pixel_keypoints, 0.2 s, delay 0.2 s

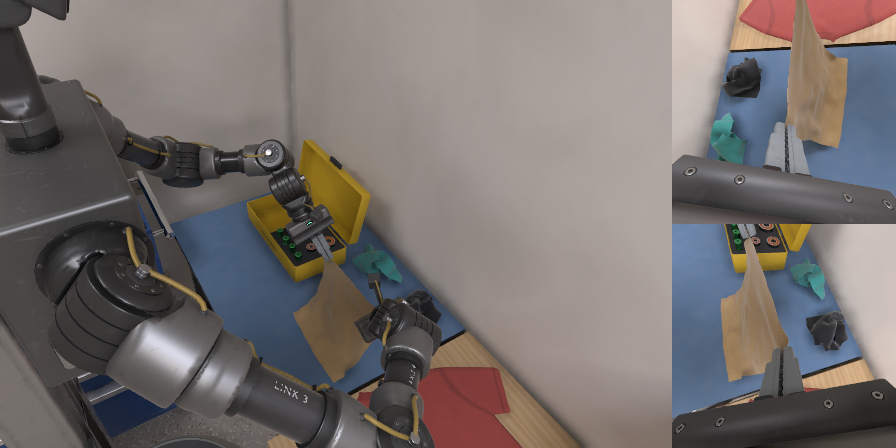R 93 211 1108, -6 13 99, 87 -48 11, 2. L -23 80 1253, 45 83 34, -85 51 -11, 2. Base. Camera 1072, 3 -76 -65

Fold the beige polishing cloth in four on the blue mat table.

R549621462535619467547610467 L465462476488524472492519472 B500500500
